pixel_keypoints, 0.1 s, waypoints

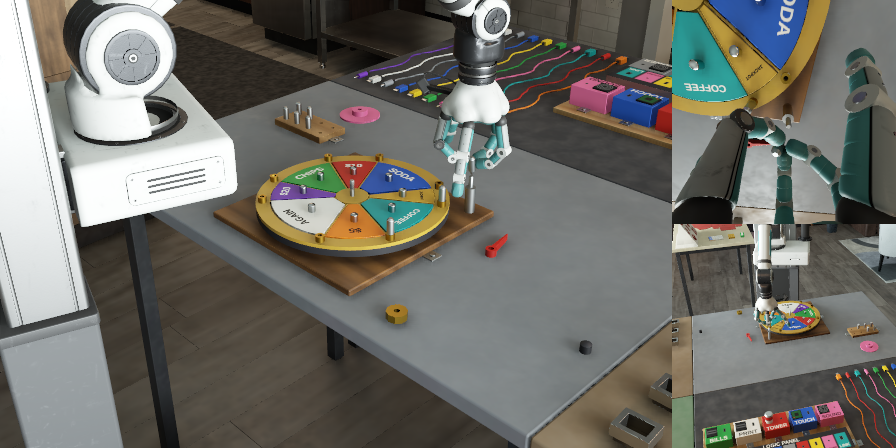R 225 -98 1414, 2 87 50, 100 0 -4, 8, tips 0 -11 132, 99 -32 140, 6 8 131, -8 12 134, -99 -33 140. Base. Camera 725, -2 -87 -50

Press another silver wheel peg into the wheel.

R630302513620402512632403512t500501499i498501501m500500500r503495497l500500500 B501500500
